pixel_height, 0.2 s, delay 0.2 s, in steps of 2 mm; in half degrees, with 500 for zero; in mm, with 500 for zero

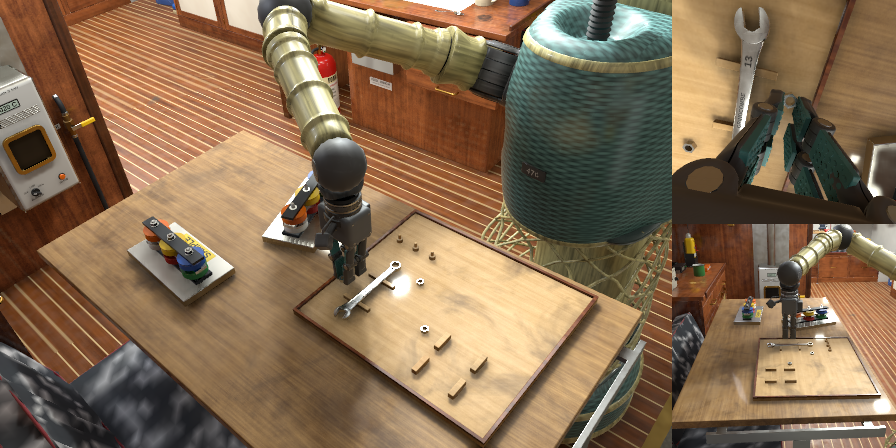R -43 755 768, 0 100 1, -69 -1 72, 12. Camera 1653, -6 64 76, 100 9 0

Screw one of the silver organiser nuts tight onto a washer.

R335216485500530500496
